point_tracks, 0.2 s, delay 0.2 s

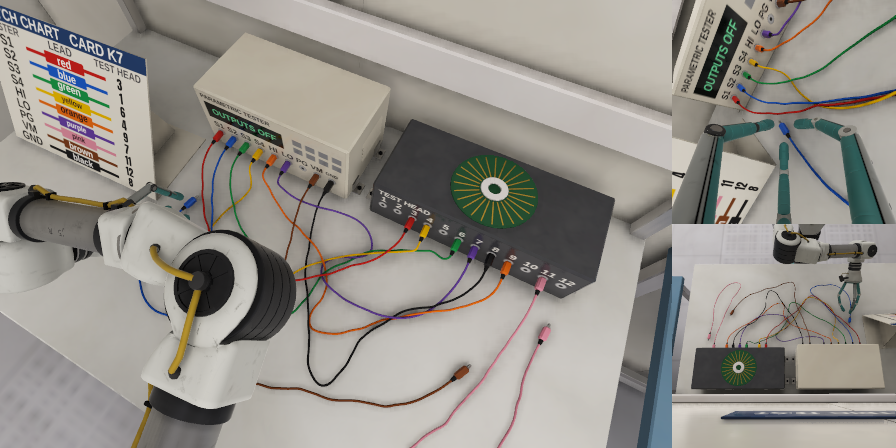R -325 -32 766, 35 -28 90, -31 87 39, 35, tips 0 -24 200, 21 12 200, -21 12 199. Base. Camera 724, 0 -45 -89
0: (125.6, 223.8, 0.658)
1: (177.5, 195.4, 0.755)
2: (173.4, 219.3, 0.777)
3: (0.000, -0.024, 0.200)
4: (0.021, 0.012, 0.200)
5: (-0.021, 0.012, 0.199)
base: (0.000, 0.000, 0.000)

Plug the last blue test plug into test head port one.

0: (128.6, 212.2, 0.685)
1: (182.5, 191.3, 0.781)
2: (177.9, 209.1, 0.799)
3: (0.000, -0.017, 0.199)
4: (0.014, 0.008, 0.199)
5: (-0.015, 0.009, 0.199)
